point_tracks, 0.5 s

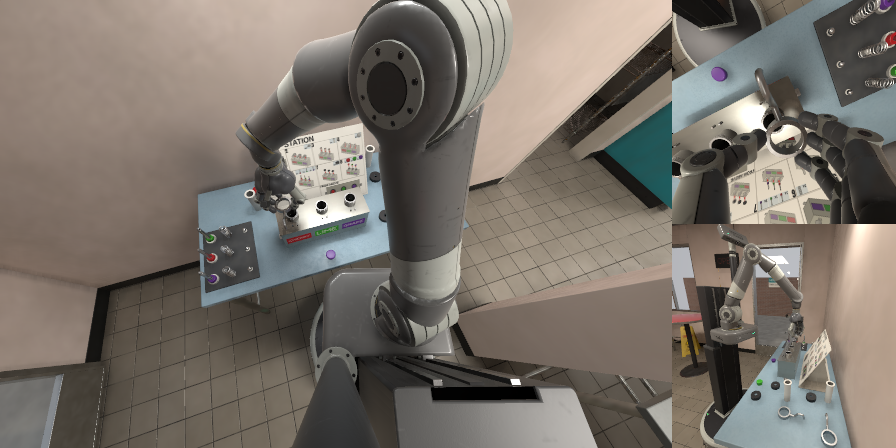R -174 -70 745, -3 44 90, -98 -20 6, 51, tips 0 -35 175, 30 27 176, 0 40 178, -30 27 176. Base. Head 0 63. Camera 844, 0 -45 -89
0: (275.1, 179.5, 0.638)
1: (292.9, 203.9, 0.743)
2: (272.3, 199.8, 0.747)
3: (0.000, -0.035, 0.175)
4: (0.030, 0.027, 0.176)
5: (0.000, 0.040, 0.178)
6: (-0.030, 0.027, 0.176)
base: (0.000, 0.000, 0.000)
head: (-0.008, 1.102)

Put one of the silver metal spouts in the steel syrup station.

0: (283.2, 186.4, 0.658)
1: (297.9, 207.9, 0.764)
2: (281.6, 206.5, 0.765)
3: (0.000, -0.021, 0.172)
4: (0.030, 0.026, 0.176)
5: (0.000, 0.021, 0.175)
6: (-0.030, 0.026, 0.176)
base: (0.000, 0.000, 0.001)
